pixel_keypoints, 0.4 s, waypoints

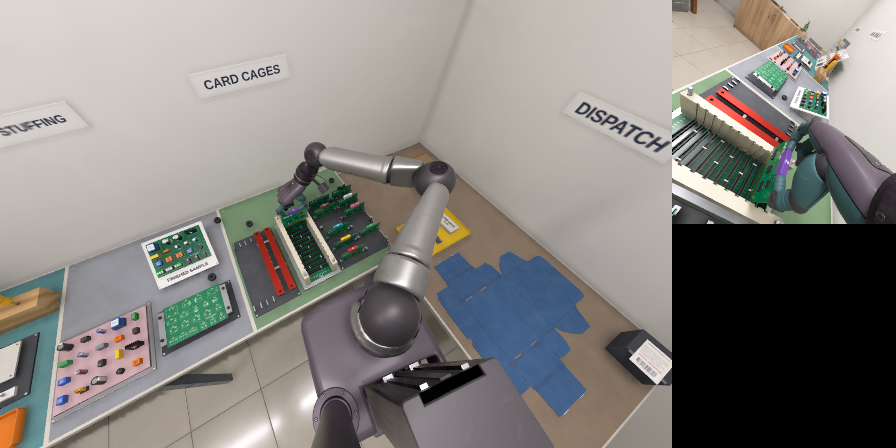R -156 -43 825, -2 56 83, -88 39 -28, 22, tips 17 21 107, 17 71 108, 6 45 62, -10 42 57, -22 41 51. Base. Camera 823, 0 -55 -84

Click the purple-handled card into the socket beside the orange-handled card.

R453453518460483513454488519t500507498i501492498m500500500r500501499l501499501 B500500500
